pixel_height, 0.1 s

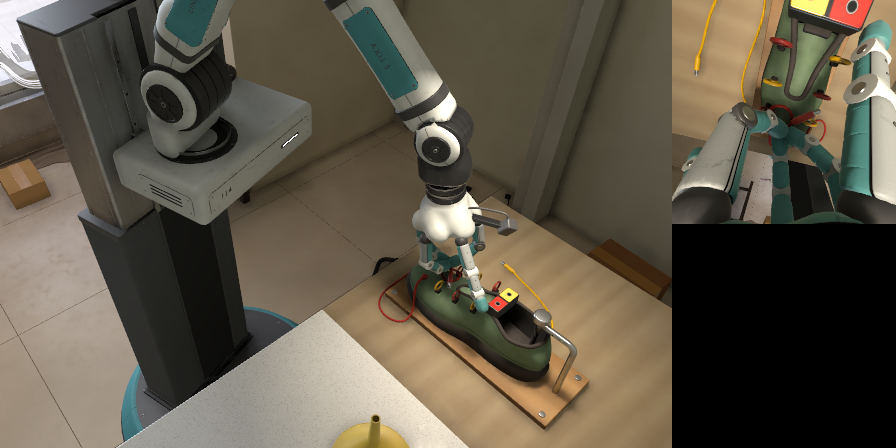R 189 721 661, 15 99 -7, -99 15 -4, 0, tips 0 -7 135, 102 -33 138, 4 5 136, -8 2 137, -101 -33 138. Base. Camera 825, 0 69 73, 100 0 0

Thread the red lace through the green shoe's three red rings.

R447264104500501500501t500504497i504499496m497496497r507498496l500500500 B500500500
